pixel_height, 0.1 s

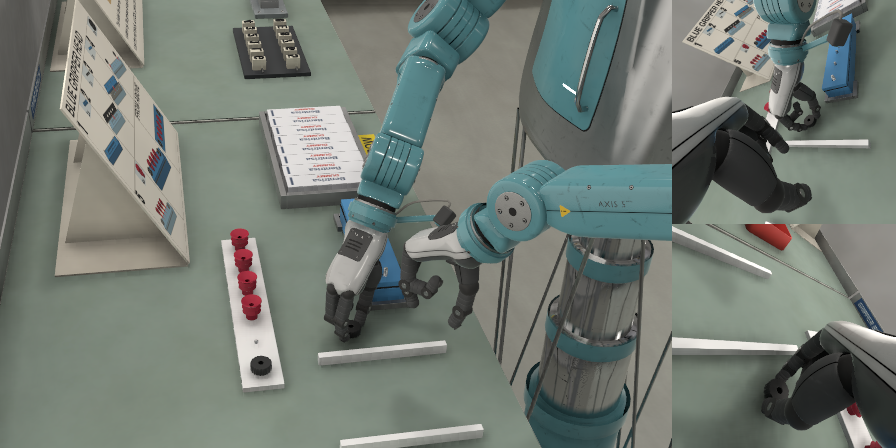R 44 790 979, 0 100 0, -57 0 -82, 10, tips 15 29 124, 16 65 125, 6 43 72. L 135 673 870, 0 100 0, 79 0 -61, 26, tips 15 -18 124, 15 -76 125, 6 -44 74. Base. Camera 805, 2 54 84, 100 -3 0

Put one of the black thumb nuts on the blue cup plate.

R351319024500500500490t501512496i501488497m500500498 L433307133500500500499t500500500i500500500m500500500
